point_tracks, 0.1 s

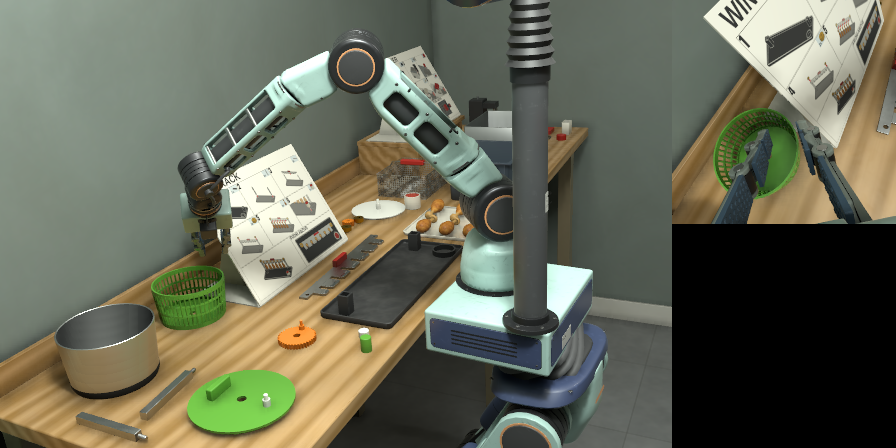R -264 47 1550, -7 48 88, 98 -11 14, 36. Base. Camera 714, -9 -94 -34
0: (207.3, 217.8, 1.445)
1: (198.9, 246.3, 1.546)
2: (225.0, 243.3, 1.554)
base: (0.000, 0.000, 0.000)

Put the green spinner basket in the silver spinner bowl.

0: (209.4, 222.8, 1.455)
1: (201.0, 250.7, 1.557)
2: (226.6, 247.7, 1.564)
